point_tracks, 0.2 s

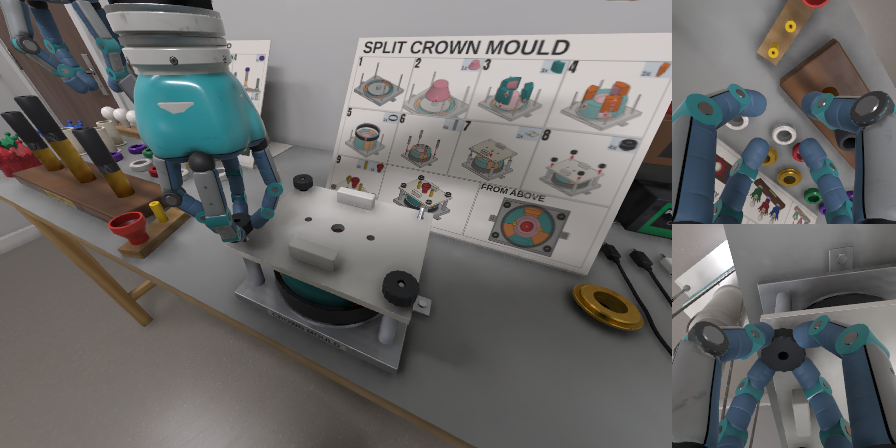R -100 -4 229, 0 79 62, 98 -14 17, 21, tips 0 -18 123, 17 0 123, 0 17 123, -17 0 123. L -307 -187 292, 1 79 62, -32 59 -74, 35, tips 0 24 123, 24 0 123, 0 -24 123, -24 0 123. Base. Head 0 38. Camera 252, 0 -78 -62
0: (189.6, 80.0, 0.155)
1: (215.3, 221.5, 0.225)
2: (257.7, 216.2, 0.232)
3: (0.000, -0.018, 0.123)
4: (0.017, 0.000, 0.123)
5: (0.000, 0.017, 0.123)
6: (-0.017, 0.000, 0.123)
10: (18.7, -66.3, 0.218)
11: (74.5, 81.8, 0.272)
12: (121.2, 77.2, 0.313)
13: (0.000, 0.024, 0.123)
14: (0.024, 0.000, 0.123)
15: (0.000, -0.024, 0.123)
16: (-0.024, 0.000, 0.123)
base: (0.000, 0.000, 0.000)
head: (0.002, 0.667)

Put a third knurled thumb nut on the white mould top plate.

0: (189.8, 79.0, 0.154)
1: (223.3, 220.7, 0.225)
2: (250.9, 217.2, 0.230)
3: (0.000, -0.002, 0.115)
4: (-0.006, 0.001, 0.110)
5: (0.000, -0.007, 0.109)
6: (0.007, 0.001, 0.108)
10: (18.5, -66.5, 0.218)
11: (74.5, 81.7, 0.272)
12: (121.1, 77.2, 0.312)
14: (0.025, 0.000, 0.123)
15: (0.000, -0.025, 0.123)
